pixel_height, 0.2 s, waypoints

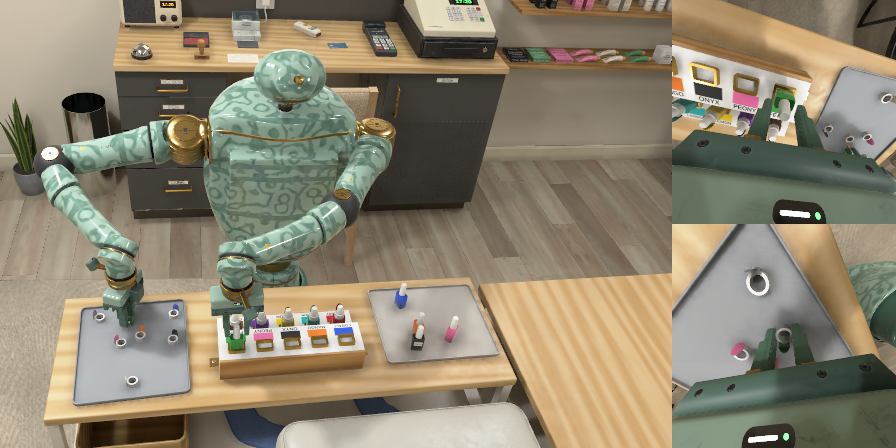R -392 1246 1132, -1 100 -1, 22 1 97, 22. L -114 1142 1023, 0 100 0, -98 0 -21, 32. Base. Camera 1268, 6 62 78, 100 -9 0

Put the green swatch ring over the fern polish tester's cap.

R126315027500497499478 L236326134500500500500 B500500500
